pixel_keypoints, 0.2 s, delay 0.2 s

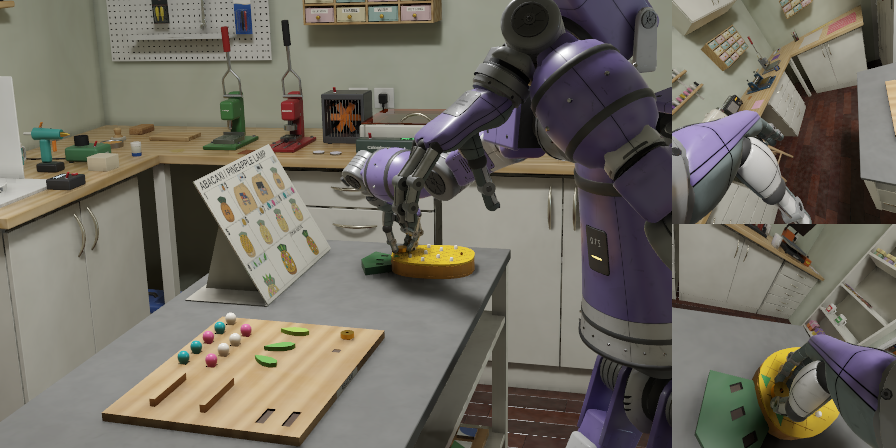R 151 51 2309, 4 96 26, 88 -16 45, 16, tips 16 31 124, 25 63 125, 6 61 125, -10 43 55. L 129 -19 1160, 4 97 26, 93 -13 35, 96, tips 15 12 123, 21 -106 124, 4 -106 125, -13 -107 122. Base. Camera 1569, -4 -96 -26

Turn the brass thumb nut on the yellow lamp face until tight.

R563457500557535497571528503t499497500i501503500m500503500r499499500 L608320500 B500500500
